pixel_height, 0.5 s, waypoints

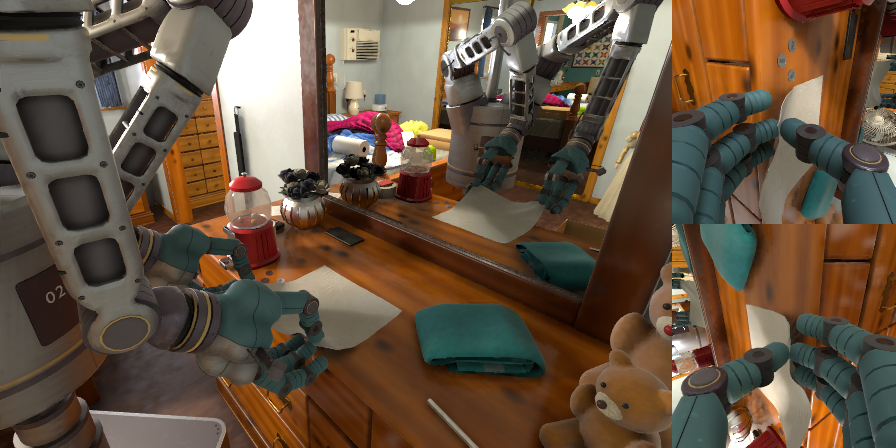R -51 480 524, 59 61 53, -46 79 -40, 0, tips 0 -8 228, 37 27 235, 0 18 231, -37 27 235. L -225 480 722, 57 63 54, 48 -78 41, 0, tips 0 10 228, 37 -27 234, 0 -16 231, -37 -26 234. Camera 562, 0 42 91, 100 1 0

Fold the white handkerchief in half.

R301328115491500512500t500507496i500500499m500492497r500500499 L233271115491498512500t500490495i500500500m500515493r500500500
